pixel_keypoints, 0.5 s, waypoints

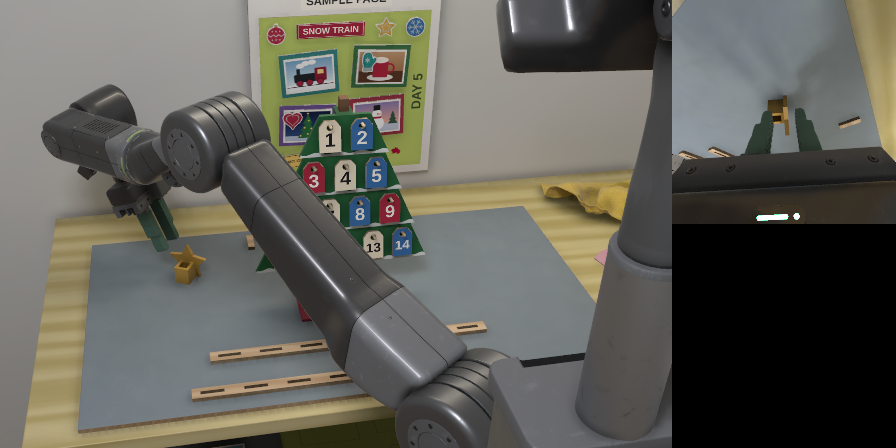R -278 23 1401, 34 85 40, 30 -50 81, 26. Base. Camera 838, 1 -85 -53

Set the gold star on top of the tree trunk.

R307446508331550508344529508
